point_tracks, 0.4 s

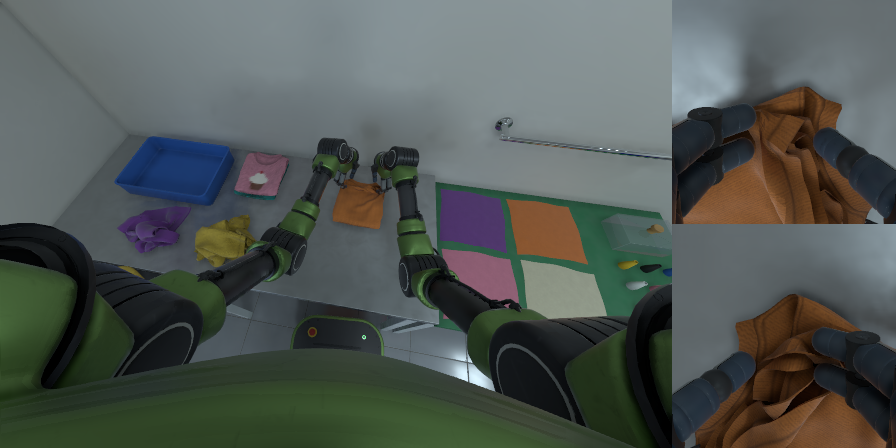R 168 -158 926, -2 43 90, 37 84 -39, 34, tips 0 -26 145, 12 25 147, -12 25 146. L 46 -178 935, 4 43 90, 67 -68 30, 35, tips 0 27 145, 12 -25 147, -12 -25 147. Base. Head 5 62. Camera 784, 0 -47 -88
0: (383.4, 163.7, 0.817)
1: (374.1, 178.2, 0.936)
2: (380.1, 188.8, 0.915)
3: (0.000, -0.026, 0.145)
4: (0.012, 0.025, 0.147)
5: (-0.012, 0.025, 0.146)
10: (346.6, 158.7, 0.827)
11: (350.7, 174.7, 0.943)
12: (341.9, 183.2, 0.927)
13: (0.000, 0.027, 0.145)
14: (0.012, -0.025, 0.147)
15: (-0.012, -0.025, 0.147)
base: (0.000, 0.000, 0.000)
head: (0.089, 1.083)

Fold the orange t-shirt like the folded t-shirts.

0: (384.5, 159.4, 0.825)
1: (375.1, 174.2, 0.944)
2: (381.1, 184.6, 0.923)
4: (0.012, 0.026, 0.147)
5: (-0.012, 0.026, 0.147)
10: (347.2, 154.5, 0.835)
11: (351.3, 170.9, 0.952)
12: (342.4, 179.2, 0.935)
14: (0.012, -0.026, 0.147)
15: (-0.012, -0.026, 0.147)
